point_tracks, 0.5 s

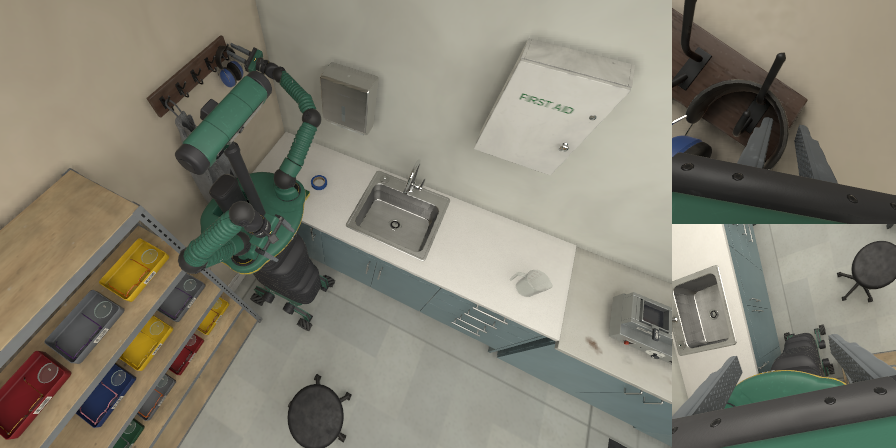R -194 72 1126, 30 39 87, -45 86 -23, 110. L -517 -864 1540, -90 -42 -12, 42 -91 7, 30. Base. Camera 2669, -2 -48 -88
0: (265.0, 230.6, 1.021)
1: (289.9, 227.2, 1.141)
2: (272.3, 258.8, 1.111)
10: (253.0, 60.3, 1.554)
11: (232.7, 44.1, 1.542)
12: (228.2, 52.9, 1.538)
base: (0.000, 0.000, 0.000)

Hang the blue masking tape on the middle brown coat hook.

0: (265.1, 230.7, 1.021)
1: (290.0, 227.3, 1.141)
2: (272.4, 258.9, 1.111)
10: (253.7, 61.0, 1.556)
11: (233.5, 44.7, 1.543)
12: (229.0, 53.5, 1.540)
